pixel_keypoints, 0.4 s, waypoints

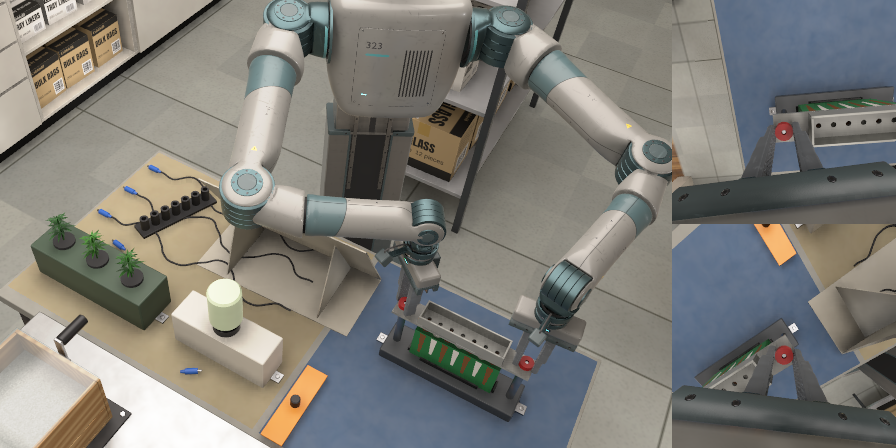R 151 169 1540, -7 67 74, -31 -72 62, 30. L 389 281 1462, -7 66 74, -90 -37 25, 29. Base. Camera 1414, 7 -67 -74

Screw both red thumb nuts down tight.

R577565499574632498563600501 L705655500673695501704713499 B500500500
